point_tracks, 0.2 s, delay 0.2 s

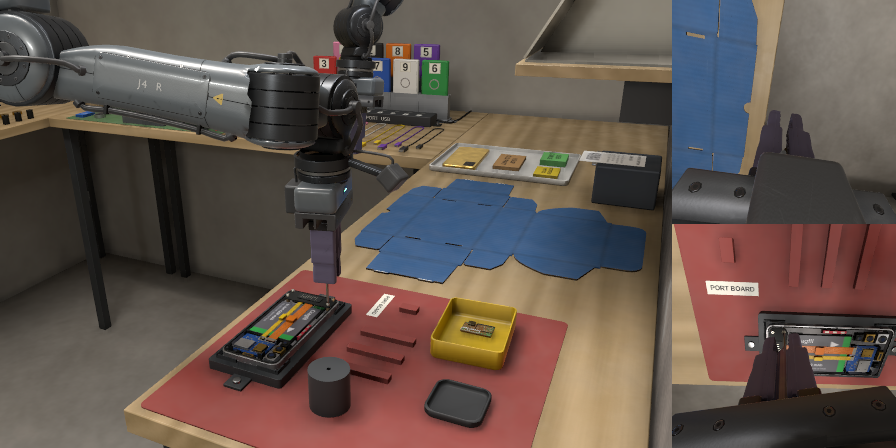R -11 58 802, 2 93 37, -23 36 -90, 12. L 27 -140 1151, -5 97 23, -90 -15 42, 10. Base. Camera 426, -2 -93 -37
0: (323.3, 177.7, 0.758)
1: (329.2, 263.3, 0.816)
2: (323.0, 274.2, 0.788)
10: (354.0, 77.8, 1.124)
11: (342.7, 144.9, 1.157)
12: (357.6, 146.5, 1.144)
base: (0.000, 0.000, 0.000)

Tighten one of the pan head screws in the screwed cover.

0: (323.7, 179.0, 0.759)
1: (328.5, 266.3, 0.812)
2: (324.6, 273.1, 0.794)
10: (354.0, 77.8, 1.124)
11: (342.6, 144.9, 1.157)
12: (357.6, 146.5, 1.145)
